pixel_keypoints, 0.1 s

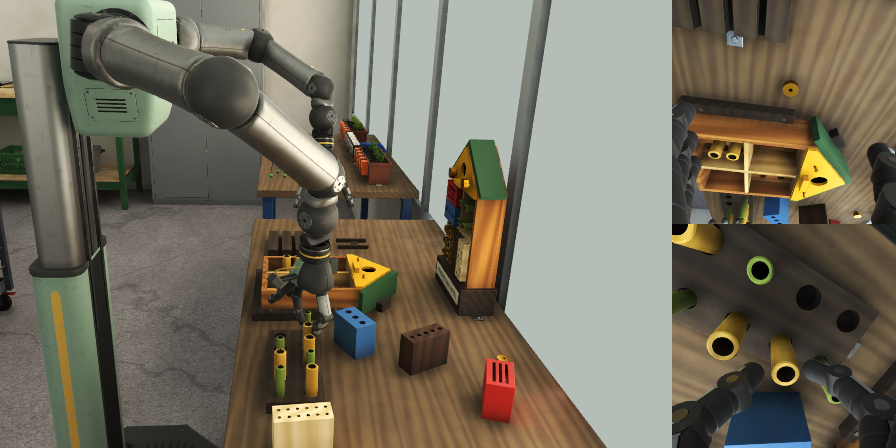R -55 198 1157, -9 91 40, -63 -36 69, 29, tips 0 -24 145, 23 100 131, 0 22 147, -23 102 130. L -34 -61 1602, 1 100 3, 99 -1 16, 126, tips 0 75 145, 23 -74 147, 0 -74 147, -23 -74 147. Base. Camera 659, 4 -94 -33

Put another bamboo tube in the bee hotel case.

R476568502480657500464637504t500500500i500503498m500500500r500500500 L486401500t500500500i500501500m500500500r500500500 B500500500
